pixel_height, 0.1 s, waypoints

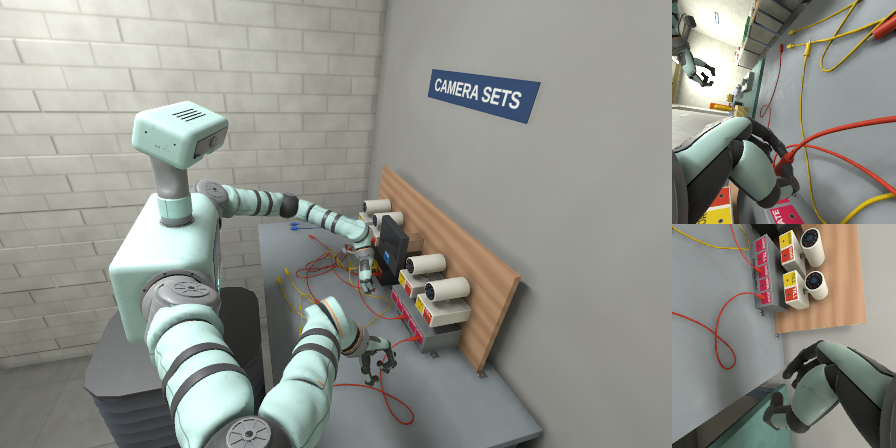R 126 587 411, 31 88 -37, 77 0 64, 11, tips 14 22 91, 15 56 92, 6 36 62. L 154 707 818, 41 91 -6, 14 1 99, 1, tips 13 -29 90, 16 -47 92, 6 -38 53. Base. Camera 779, 2 48 87, 100 -5 0

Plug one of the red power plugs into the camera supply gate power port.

R382377192500500500501t500500500i500500500m500500500 L383297046501463502499t503486493i502516490m500500501 B501499500
